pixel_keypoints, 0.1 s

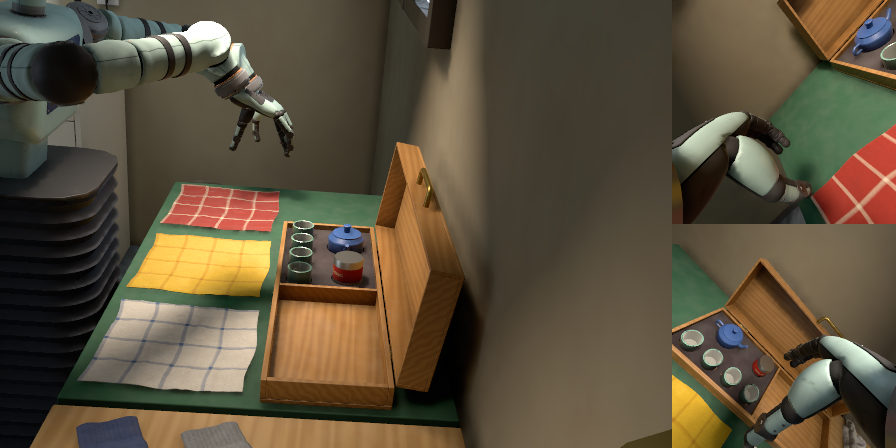R -139 -140 1376, -8 91 40, 100 7 4, 81, tips 13 -10 103, 18 89 104, 3 90 105. L -157 -204 1784, -7 91 40, -100 -6 -3, 46, tips 13 -10 105, 18 -68 105, 4 -69 105. Base. Camera 1483, 8 -91 -40

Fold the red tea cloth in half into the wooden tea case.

R427289500 L423302512406374512436376512t500500500i500500500m500500500 B500500500
